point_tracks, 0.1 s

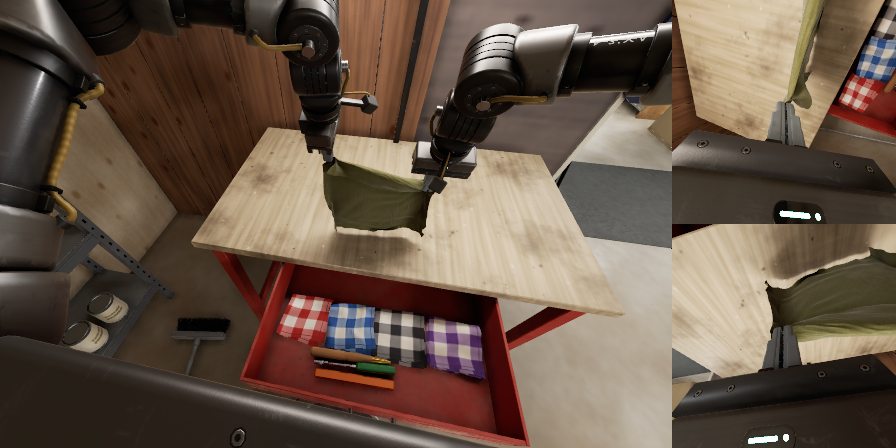R 216 -90 593, 6 38 92, -98 -14 12, 2. L -18 -157 576, 5 38 93, -17 92 -36, 1. Base. Camera 1457, 0 -64 -77
0: (445.7, 151.5, 0.482)
1: (432.9, 185.1, 0.591)
2: (423.1, 183.9, 0.594)
10: (321.7, 112.5, 0.465)
11: (326.2, 157.5, 0.573)
12: (327.9, 149.9, 0.580)
base: (0.000, 0.000, 0.000)

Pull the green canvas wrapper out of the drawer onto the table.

0: (445.3, 158.5, 0.474)
1: (431.8, 192.7, 0.582)
2: (422.8, 191.6, 0.585)
10: (319.7, 117.2, 0.454)
11: (324.3, 163.5, 0.560)
12: (326.0, 156.3, 0.568)
